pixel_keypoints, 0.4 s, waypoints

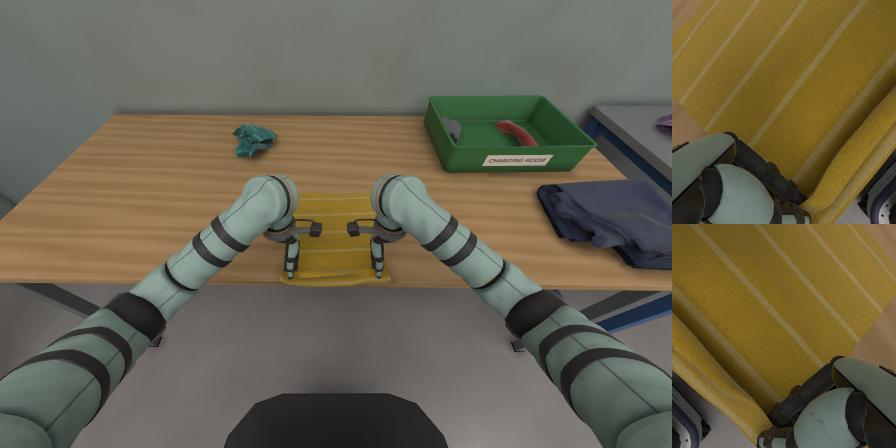R 94 104 560, 2 97 24, -2 -24 97, 0, tips 14 32 105, 19 43 106, 4 45 105. L -98 105 561, -3 97 24, -3 24 -97, 0, tips 13 -30 106, 19 -41 105, 2 -40 106. Base. Head 0 43. Camera 542, 0 -62 -78

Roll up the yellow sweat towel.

R539485570541564533539562532t502527487i497483492m499493496 L457485571456565533458562533t503469486i496517491m503508495 B500500500
